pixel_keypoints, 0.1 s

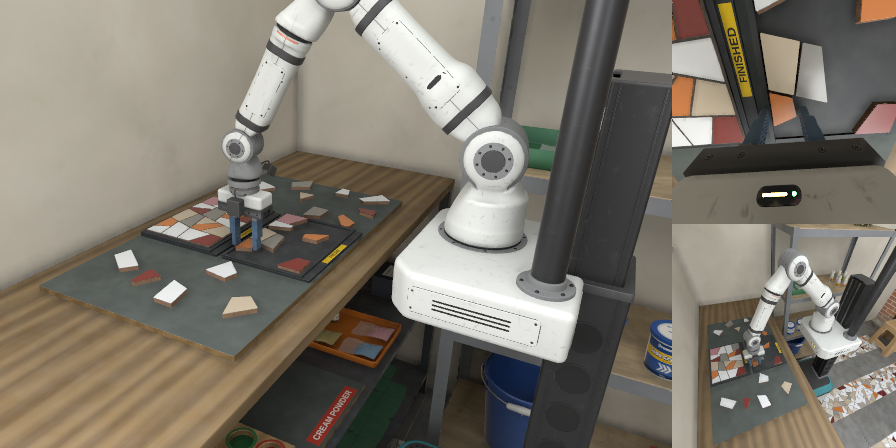R -198 39 1226, -3 91 41, 90 21 -39, 43. Base. Camera 573, 4 -91 -40

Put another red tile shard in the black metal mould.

R408449500398520501423530499 B500500500
